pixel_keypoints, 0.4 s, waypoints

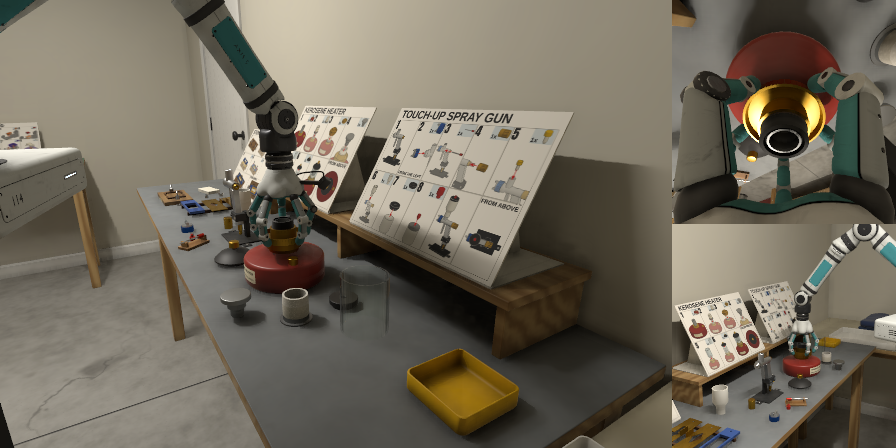R -119 20 921, 1 95 30, -90 14 -41, 94, tips 0 -55 146, 53 -18 146, 32 46 147, -33 44 146, -52 -17 147. Camera 402, -1 -95 -30

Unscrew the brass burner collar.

R444435499472506501420519497t500495500i504499500m503503500r498505500l494498500
